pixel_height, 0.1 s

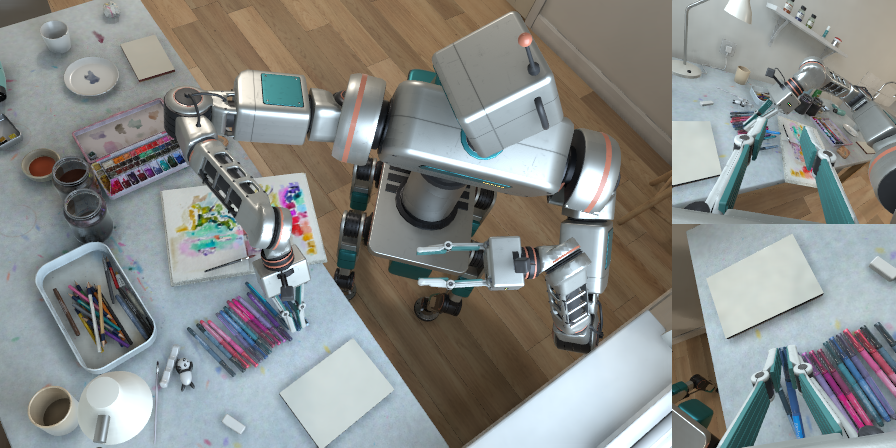R 75 1225 447, 27 89 -38, -89 7 -45, 10. L 316 1025 501, -98 22 1, -5 -27 96, 48. Camera 1318, 11 86 49, 99 -13 0

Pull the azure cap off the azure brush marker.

R293322112500523492490 L412269278516494491500
